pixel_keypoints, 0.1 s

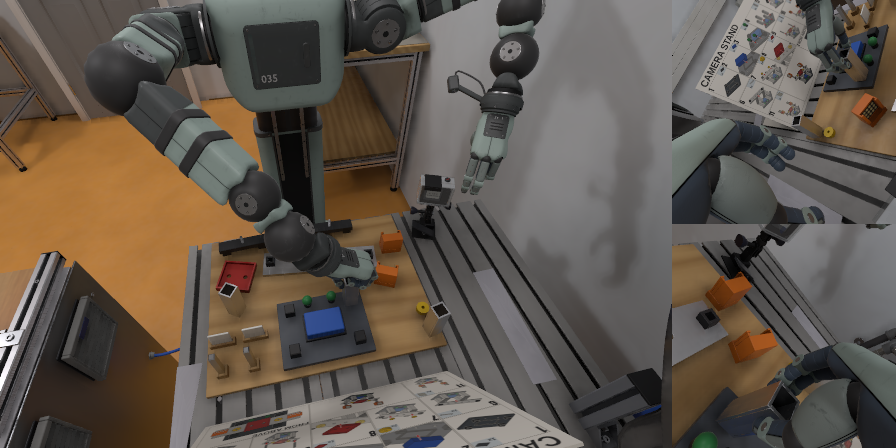R 28 108 624, 0 65 76, 98 -15 13, 21, tips 13 22 104, 20 56 105, 5 56 105, -8 36 47. L 246 -84 618, 1 67 75, 31 -71 63, 45, tips 13 -10 104, 20 -68 105, 5 -68 105, -8 -34 56. Base. Camera 635, 0 -66 -75

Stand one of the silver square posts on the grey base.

R517529508507588508521585505t502518494i499490497m500490496r500500500 L654342500634415497632445503t500500500i500501500m500500500r500500500 B500500500
